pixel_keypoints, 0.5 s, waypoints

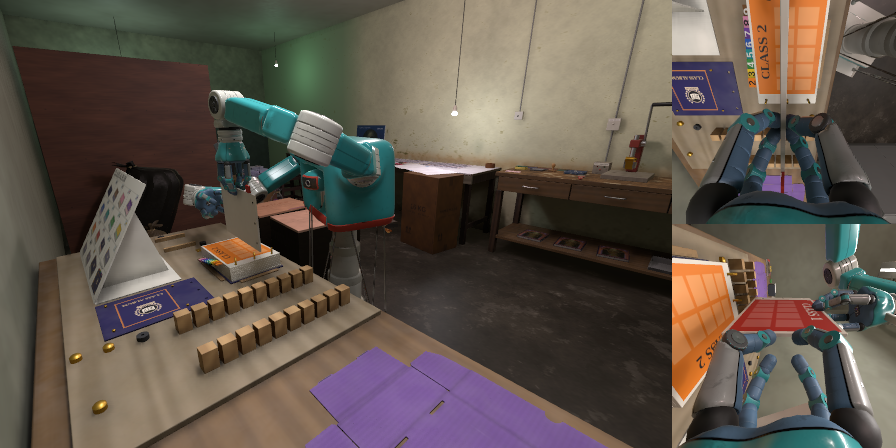R -353 -54 972, 67 22 -71, -54 -52 -66, 28, tips 0 -20 123, 20 0 123, 0 21 123, -21 0 123. L -267 -90 859, 1 95 30, 7 -30 95, 4, tips 0 8 121, 9 0 122, 0 -9 123, -8 0 123. Base. Camera 410, -1 -95 -30

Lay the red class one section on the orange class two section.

R373461487393477482384466488t500502500i499500500m500498500r503500500 L395380500402447495399449504t500480485i468500472m500533471r533500469 B500500500
